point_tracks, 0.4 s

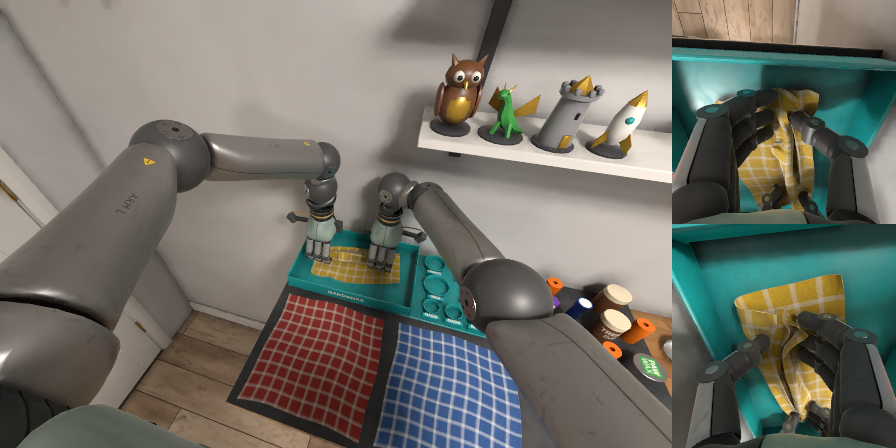R 127 96 802, -1 74 67, -31 63 -71, 29, tips 0 -24 145, 23 23 146, 0 22 147, -23 23 147. L -34 79 826, 0 71 71, 32 -67 67, 16, tips 0 16 142, 23 -17 145, 0 -17 145, -23 -18 145. Base. Camera 651, 0 -72 -69
0: (386.7, 225.9, 0.722)
1: (382.6, 251.6, 0.819)
2: (379.2, 264.2, 0.785)
3: (0.000, -0.024, 0.145)
4: (0.023, 0.023, 0.146)
5: (0.000, 0.022, 0.147)
6: (-0.023, 0.023, 0.147)
10: (321.5, 220.6, 0.742)
11: (325.1, 246.0, 0.838)
12: (320.8, 255.1, 0.814)
13: (0.000, 0.016, 0.142)
14: (0.023, -0.017, 0.145)
15: (0.000, -0.017, 0.145)
16: (-0.023, -0.018, 0.145)
base: (0.000, 0.000, 0.000)

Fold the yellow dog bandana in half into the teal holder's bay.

0: (386.6, 225.9, 0.722)
1: (382.6, 251.6, 0.819)
2: (379.2, 264.2, 0.785)
4: (0.023, 0.022, 0.147)
6: (-0.023, 0.022, 0.147)
10: (321.3, 221.0, 0.743)
11: (325.1, 245.9, 0.841)
12: (320.4, 255.9, 0.815)
13: (0.000, 0.018, 0.144)
14: (0.023, -0.018, 0.146)
15: (0.000, -0.017, 0.146)
16: (-0.023, -0.018, 0.146)
